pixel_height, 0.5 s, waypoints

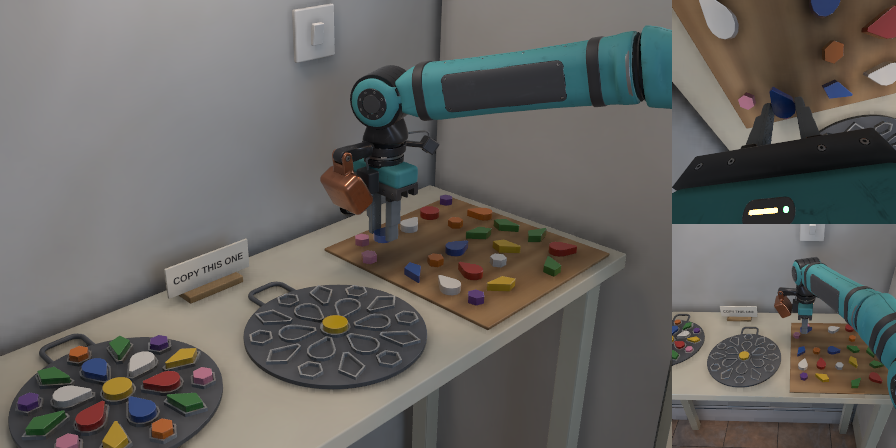R 68 540 1142, 0 100 0, 63 0 -78, 30. Camera 597, -1 42 91, 100 2 0

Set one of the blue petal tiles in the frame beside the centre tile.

R346251062500601500471
